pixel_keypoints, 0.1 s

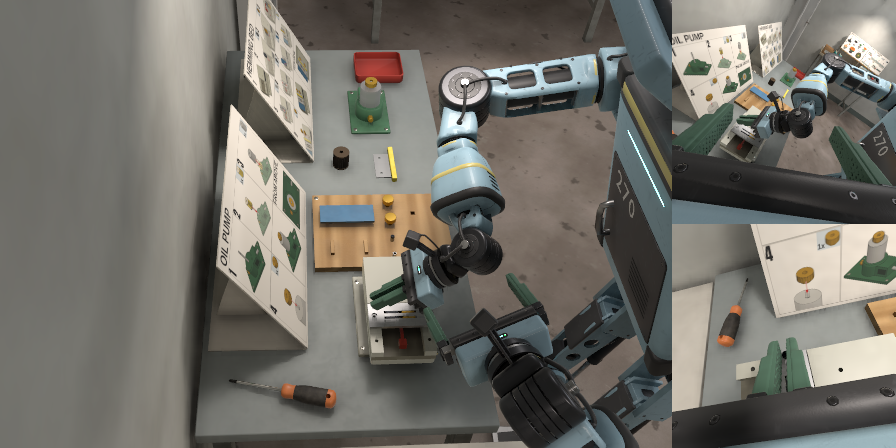R 77 139 1319, -78 44 44, -5 -75 66, 8. L 183 103 969, -21 -48 85, 92 -38 1, 110. Base. Camera 1193, 3 -66 -75

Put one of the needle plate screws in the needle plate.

R594581510540628511539613507 L670697500 B500500500
